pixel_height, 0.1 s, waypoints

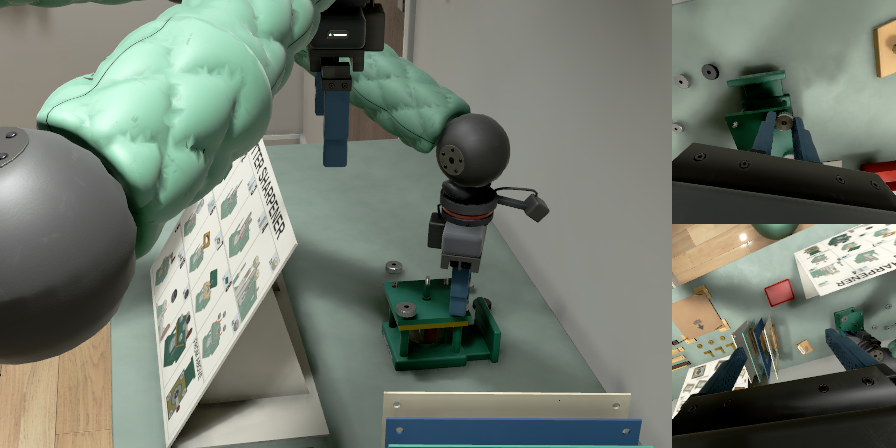R 4 402 959, 0 100 0, -7 0 100, 110. L 174 747 1223, 0 100 0, -21 0 -98, 23. Camera 845, 1 46 89, 100 -2 0

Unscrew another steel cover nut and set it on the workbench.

R329126443500500500500 L459298098500431500492
